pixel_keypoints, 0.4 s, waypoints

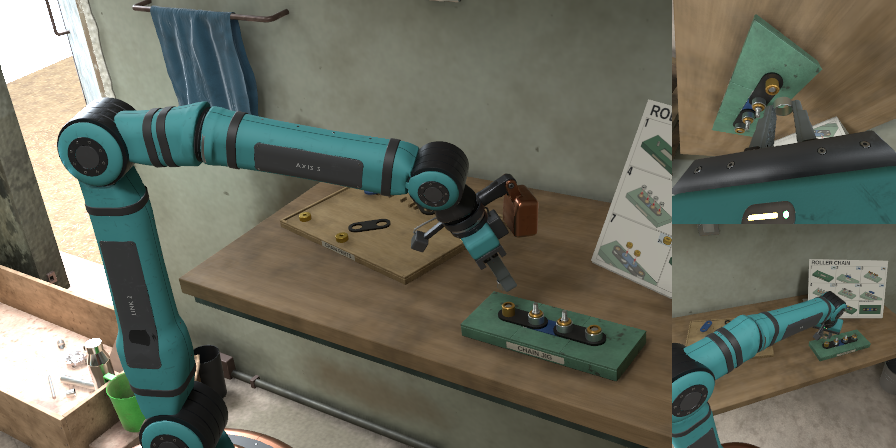R 274 87 1601, 53 71 46, -16 -45 88, 24. Camera 1809, -14 -87 -46

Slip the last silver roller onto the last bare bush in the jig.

R635523499672606506667596492
